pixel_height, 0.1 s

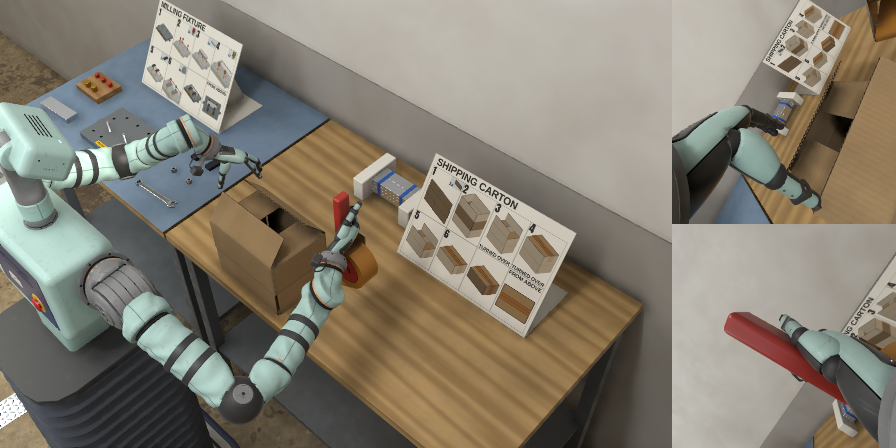R -65 1231 1208, -36 -38 85, 92 -2 39, 0, tips 55 80 67, 18 40 70, 4 39 64. L -304 1334 1408, 3 100 2, -94 4 -33, 81, tips 12 10 103, 18 -89 104, 3 -90 105. Base. Camera 1643, -4 73 68, 100 5 0

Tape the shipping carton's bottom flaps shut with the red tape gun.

R335205412499500500500t499500501i500499495m500500495 L240180309500500500500t500500500i500500500m500500500 B500500500
